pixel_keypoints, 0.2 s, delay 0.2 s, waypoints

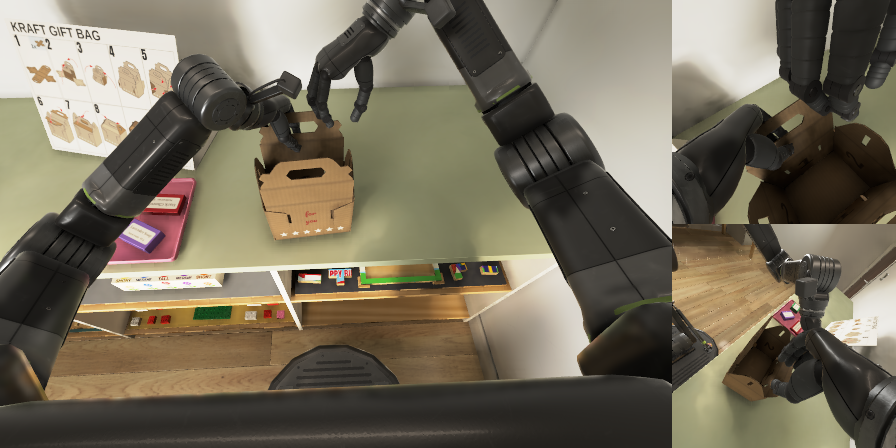R 10 -183 495, -1 62 78, -97 19 -17, 30, tips 15 24 124, 21 69 126, 4 69 125, -13 70 122, -27 72 109. L -82 -160 587, 31 52 80, -9 85 -52, 0, tips 18 -41 123, 21 -53 126, 2 -49 125, -12 -46 121, -28 -49 110. Base. Head -2 57. Camera 1388, 0 -52 -85

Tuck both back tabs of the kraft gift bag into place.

R538219531550342510498336505t500477500i500523500m500523500r500522500l500522498 L430305505458389502461375507t500502500i500497500m500497500r500498500l500498500 B500500500
